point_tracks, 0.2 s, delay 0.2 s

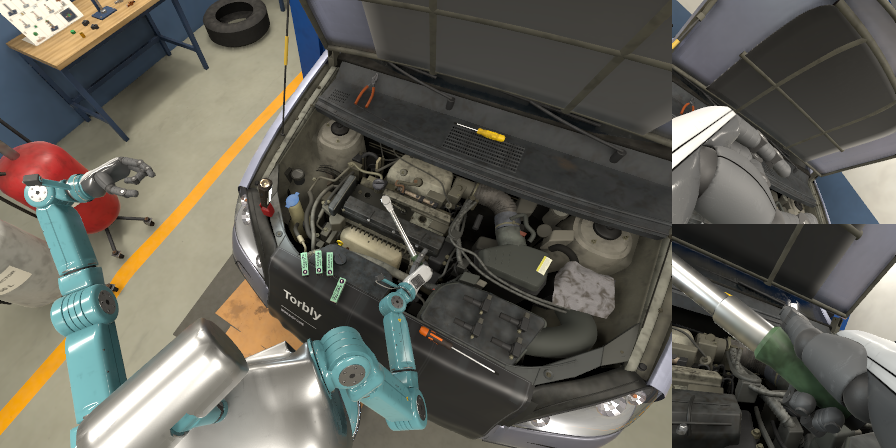R 305 152 1131, 29 -17 94, 77 -54 -34, 0, tips 65 100 72, 22 37 74, 5 33 64. L -435 -92 705, 91 35 -25, -42 81 -41, 25, tips 15 -19 124, 15 -74 125, 6 -43 74. Base. Camera 2006, -7 -48 -88
0: (418.7, 276.4, 1.018)
1: (417.7, 266.8, 1.134)
2: (422.6, 264.1, 1.127)
3: (0.065, 0.100, 0.072)
4: (0.022, 0.037, 0.074)
5: (0.005, 0.033, 0.064)
10: (101.7, 165.7, 0.735)
11: (133.7, 189.5, 0.696)
12: (147.1, 174.3, 0.715)
13: (0.015, -0.019, 0.124)
14: (0.015, -0.074, 0.125)
15: (0.006, -0.043, 0.074)
base: (0.000, 0.000, 0.000)

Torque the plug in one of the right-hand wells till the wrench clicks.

0: (415.3, 274.5, 1.010)
1: (417.0, 268.6, 1.125)
2: (421.7, 265.7, 1.118)
3: (0.064, 0.096, 0.080)
4: (0.022, 0.037, 0.066)
5: (0.005, 0.039, 0.055)
10: (101.4, 165.8, 0.736)
11: (133.4, 189.5, 0.697)
12: (146.9, 174.2, 0.715)
15: (0.006, -0.044, 0.073)
